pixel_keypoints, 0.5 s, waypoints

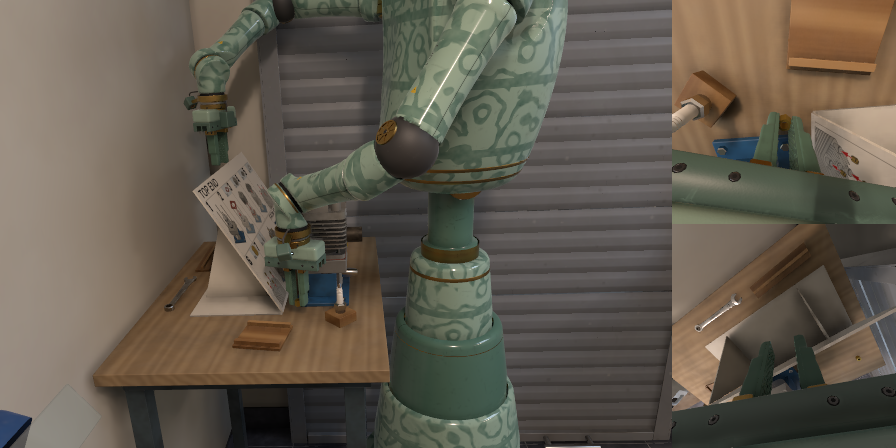R -281 -157 1229, 4 95 31, 38 -30 87, 24. L -75 149 1015, 5 95 31, -94 -7 34, 12. Base. Camera 485, -4 -95 -31

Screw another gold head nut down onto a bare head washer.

R378327500 L453442466451533460465532474 B500500500
